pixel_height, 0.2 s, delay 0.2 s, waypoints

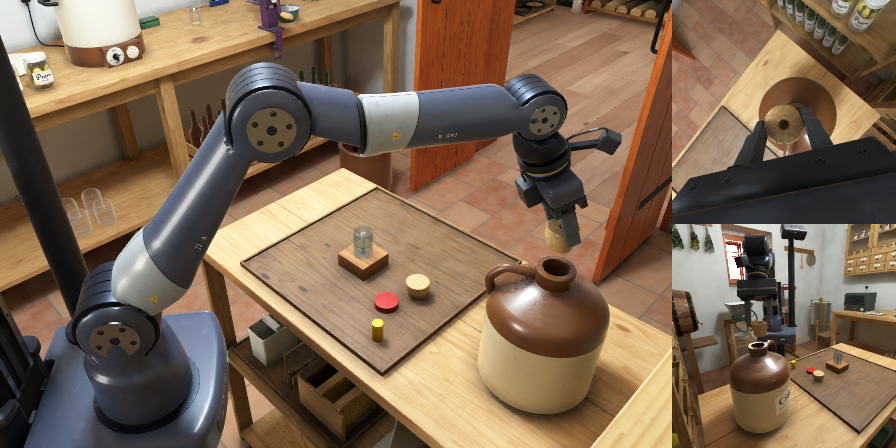R 323 534 716, 38 92 8, 17 2 -99, 48. Base. Camera 855, -2 58 81, 100 4 0

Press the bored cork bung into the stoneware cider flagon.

R568231319500501500490 B500500500
